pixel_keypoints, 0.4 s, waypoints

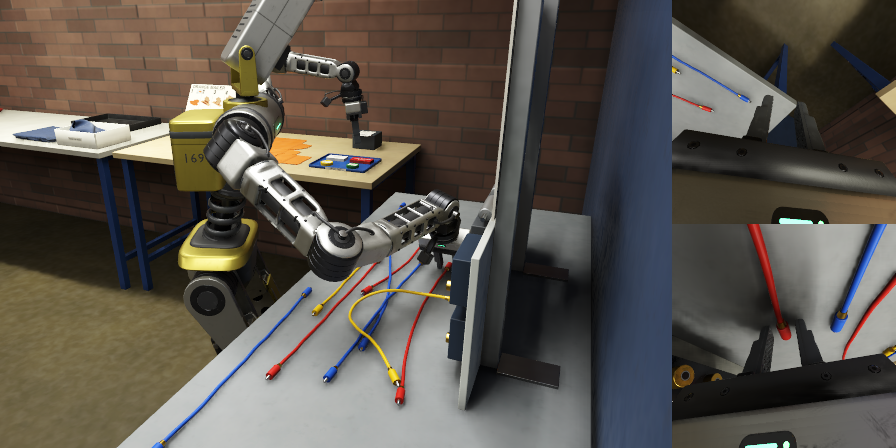R 268 97 1243, 23 63 74, -90 -15 41, 29. L 68 -275 1673, 15 92 37, 0 -37 93, 28. Base. Camera 569, -1 -93 -37

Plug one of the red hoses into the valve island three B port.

R606510499614559504607556495 L515315500 B500500500
